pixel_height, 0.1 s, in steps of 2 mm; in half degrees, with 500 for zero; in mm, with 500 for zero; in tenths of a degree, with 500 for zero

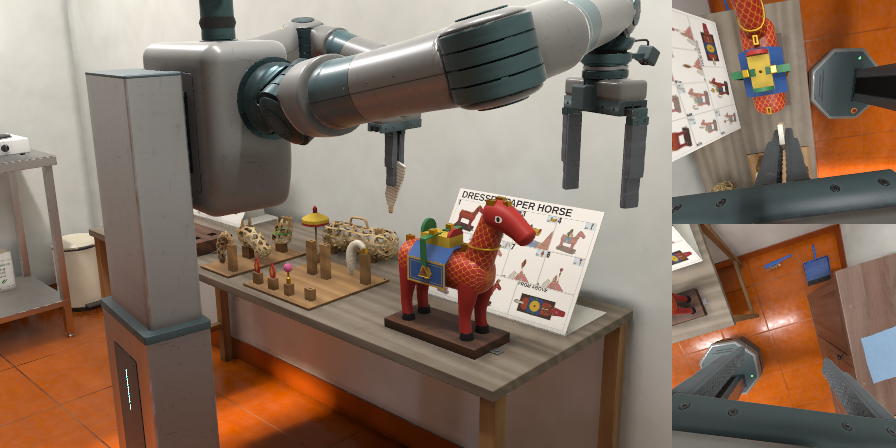R 386 254 1086, 0 100 0, 30 0 -95, 128. L 121 350 1666, -3 100 3, -74 0 -67, 6. Base. Camera 1427, -1 26 97, 100 4 0

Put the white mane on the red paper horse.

R597189586500500500500 L418173549498500499501 B500500500
